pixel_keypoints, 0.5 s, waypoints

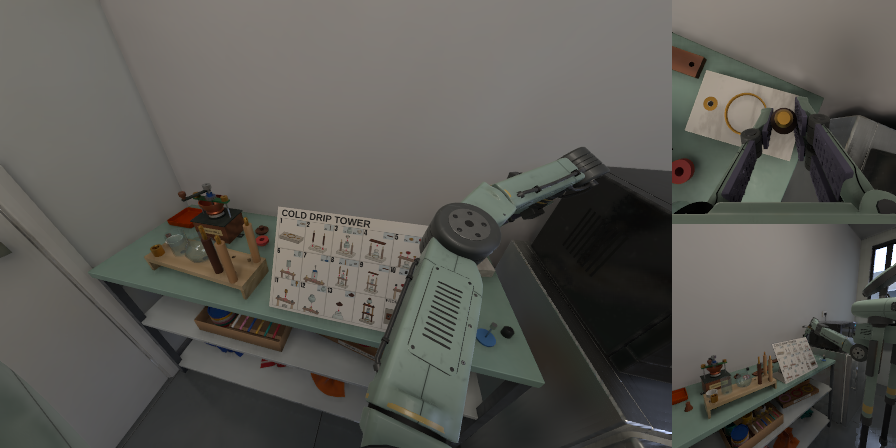R 487 -11 695, -9 42 90, 99 -9 14, 23. Base. Camera 1347, 0 -82 -57

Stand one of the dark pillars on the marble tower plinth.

R684472513649501512657500510
